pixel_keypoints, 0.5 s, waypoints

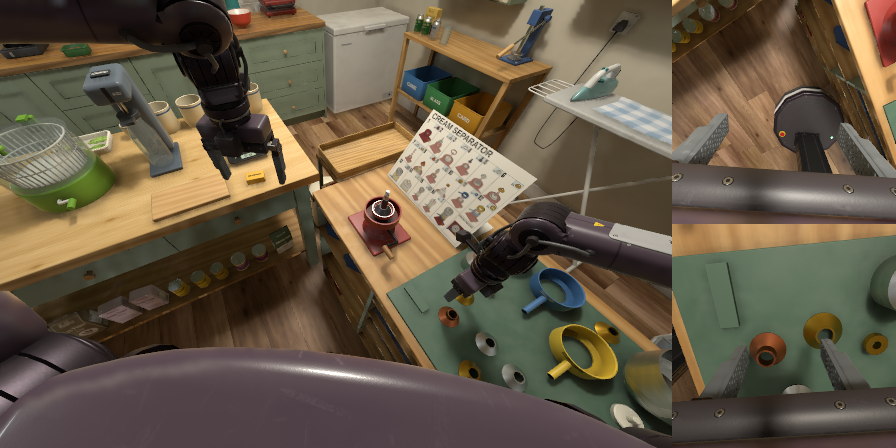R 333 176 599, 0 58 81, 88 -38 27, 72. L -172 -102 467, 0 59 81, 99 10 -7, 110. Base. Camera 691, 0 -59 -81

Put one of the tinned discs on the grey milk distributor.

R693659436647688445671659448 L396342499448429500388422500 B500500500
